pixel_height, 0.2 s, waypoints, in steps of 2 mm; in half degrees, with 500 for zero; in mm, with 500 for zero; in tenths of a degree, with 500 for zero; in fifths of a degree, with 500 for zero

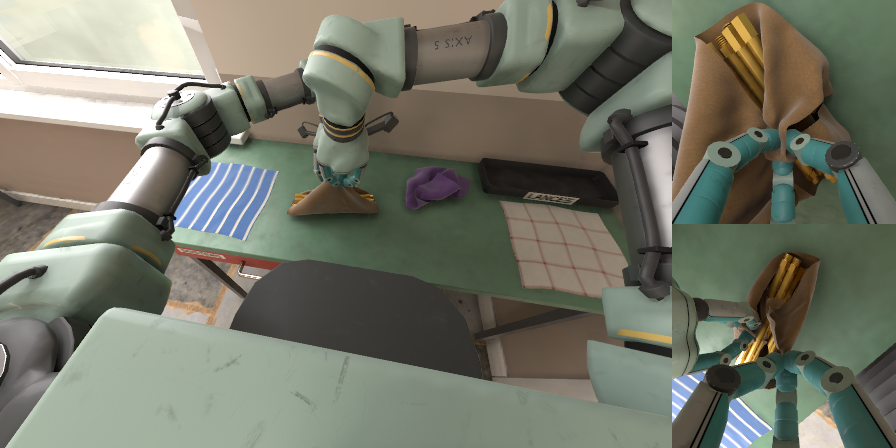R 14 341 343, 2 97 26, -5 26 -96, 0, tips 0 -7 147, 7 3 149, -2 4 148. L -10 430 418, -2 94 -35, 6 35 94, 0, tips 0 6 147, 7 -6 148, -7 -5 147. Base. Head 10 56. Camera 1247, 0 83 56, 100 0 0

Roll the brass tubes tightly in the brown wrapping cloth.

R341181451500500500552t500532476i459478459m537477460 L331185407500500500545t500469476i463523463m535521466
